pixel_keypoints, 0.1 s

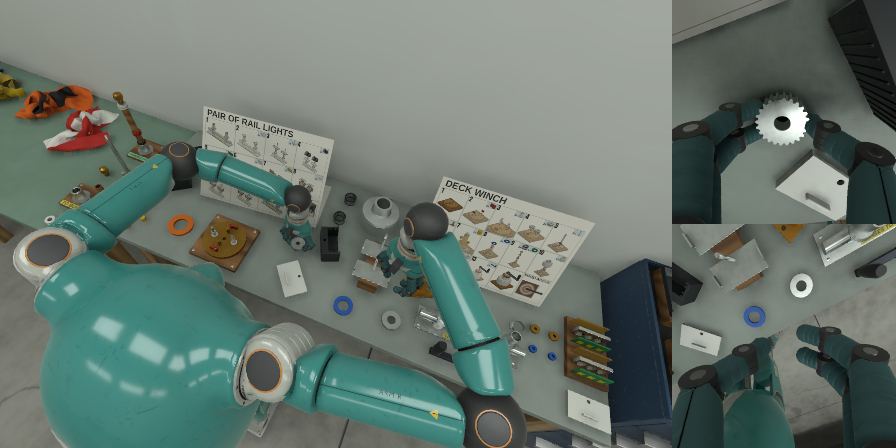R 134 127 767, -8 55 83, 68 64 -35, 22, tips 0 -20 145, 12 19 146, -12 19 146. L -121 62 1072, -9 55 83, 81 53 -26, 33, tips 0 25 146, 12 -26 147, -12 -24 146. Base. Camera 954, 9 -55 -83

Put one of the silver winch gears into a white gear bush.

R571544500551574498563589501t500500500i500500500m500500500 L461493489466529492457520489t500490497i500511497m500508498 B500500500
